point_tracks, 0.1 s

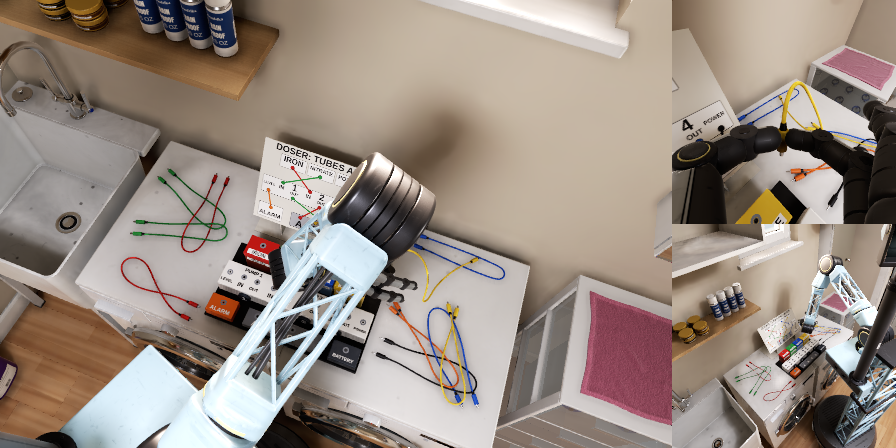R 128 86 1272, 83 -4 55, 35 81 -47, 3, tips 0 -15 158, 30 95 176, 0 11 160, -30 95 176. Base. Camera 1401, 5 -48 -88
0: (346.9, 261.5, 1.206)
1: (384.8, 253.8, 1.277)
2: (388.4, 261.6, 1.266)
3: (0.000, -0.015, 0.158)
4: (0.030, 0.095, 0.176)
5: (0.000, 0.011, 0.160)
6: (-0.030, 0.095, 0.176)
base: (0.000, 0.000, 0.000)

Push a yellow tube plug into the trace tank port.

0: (330.5, 271.2, 1.238)
1: (370.9, 258.3, 1.297)
2: (374.2, 264.9, 1.287)
3: (0.000, 0.000, 0.148)
5: (0.000, -0.012, 0.144)
6: (-0.030, 0.096, 0.176)
